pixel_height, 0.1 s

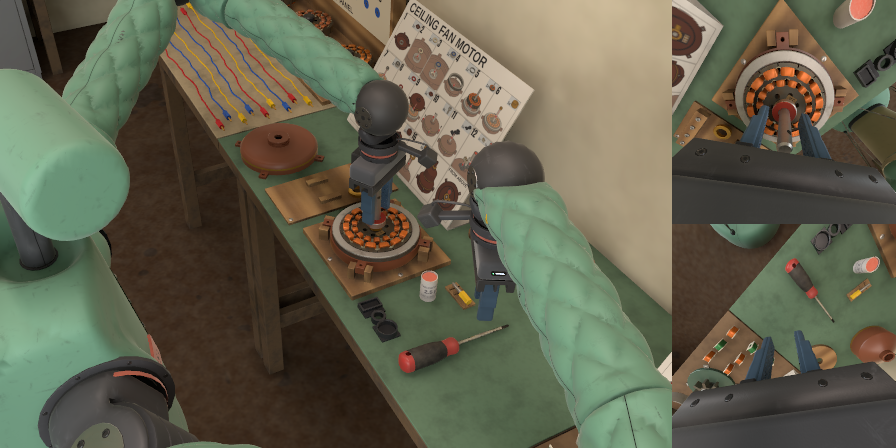R 196 764 737, 0 100 0, 6 0 100, 30. L 66 870 1064, -1 100 0, -55 0 -83, 42. Camera 963, 0 65 76, 100 1 0

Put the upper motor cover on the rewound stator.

R483300199 L376194124
